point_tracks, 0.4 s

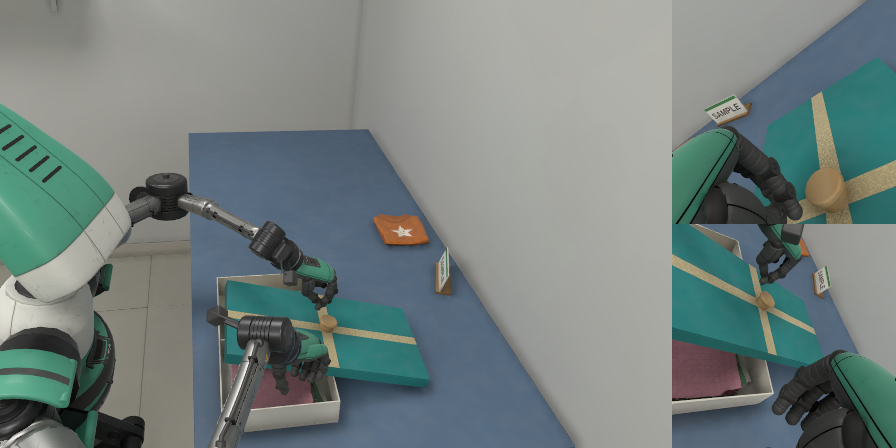R -77 271 1036, -6 85 53, 46 -44 77, 28, tips 15 25 124, 21 68 125, 4 68 125, -12 68 122, -27 70 110. L -37 182 1339, 0 82 57, -94 19 -28, 0, tips 9 -50 117, 20 -41 119, 6 -55 125, -10 -43 56, -22 -42 51. Base. Camera 990, 7 -85 -52
0: (292.0, 326.4, 0.973)
1: (283.2, 387.7, 1.018)
2: (297.5, 370.0, 1.054)
3: (0.015, 0.025, 0.124)
4: (0.021, 0.068, 0.125)
5: (0.004, 0.068, 0.125)
6: (-0.012, 0.068, 0.122)
7: (-0.027, 0.070, 0.110)
10: (317.9, 262.0, 1.271)
11: (314.5, 305.0, 1.336)
12: (322.9, 302.9, 1.342)
13: (0.009, -0.050, 0.117)
14: (0.020, -0.041, 0.119)
15: (0.006, -0.055, 0.125)
16: (-0.010, -0.043, 0.056)
17: (-0.022, -0.042, 0.051)
base: (0.000, 0.000, 0.000)

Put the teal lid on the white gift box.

0: (292.0, 326.3, 0.973)
1: (283.3, 387.6, 1.018)
2: (297.5, 370.0, 1.054)
4: (0.021, 0.069, 0.125)
7: (-0.027, 0.070, 0.109)
10: (313.8, 262.2, 1.270)
11: (310.3, 305.3, 1.335)
12: (318.8, 303.2, 1.341)
13: (0.015, -0.044, 0.123)
14: (0.023, -0.050, 0.124)
15: (0.007, -0.050, 0.125)
16: (-0.010, -0.040, 0.066)
17: (-0.021, -0.039, 0.060)
